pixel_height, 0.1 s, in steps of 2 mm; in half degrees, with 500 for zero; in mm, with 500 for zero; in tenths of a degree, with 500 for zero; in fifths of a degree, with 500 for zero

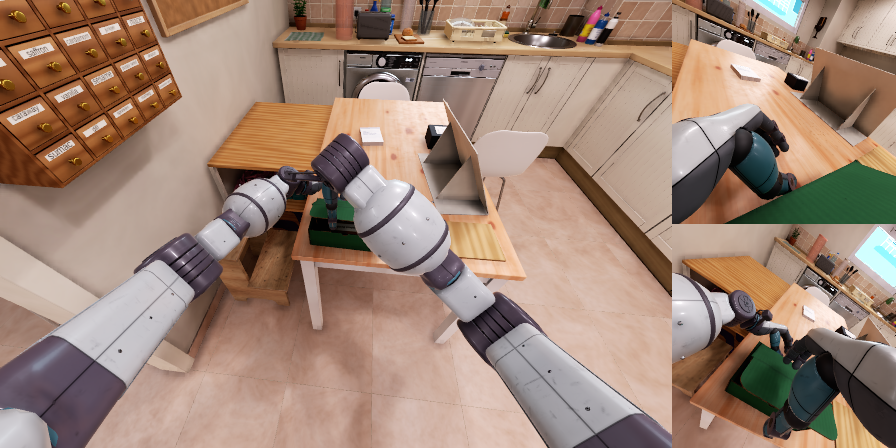R -1 489 504, 0 100 -1, 12 1 99, 100, tips 22 -2 154, 30 118 155, 6 118 154. L 51 645 711, 75 59 -29, -35 0 -94, 40, tips 21 -28 153, 30 -88 154, 6 -89 154. Base. Head 4 48. Camera 1424, 0 74 67, 100 0 0

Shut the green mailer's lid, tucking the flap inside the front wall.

R335207466498500500499t500500500i500500500 L348198390500500500499t500499500i500500500m500500500 B500500500 E500500
